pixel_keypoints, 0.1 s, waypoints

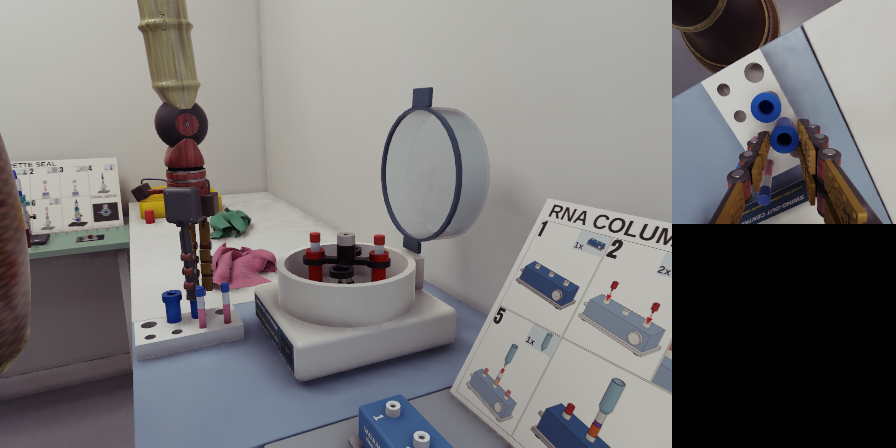R -246 106 803, 1 97 25, 2 -25 97, 32. Base. Camera 1204, -1 -97 -24

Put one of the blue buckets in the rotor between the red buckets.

R356485496357590501365576494 B500499500
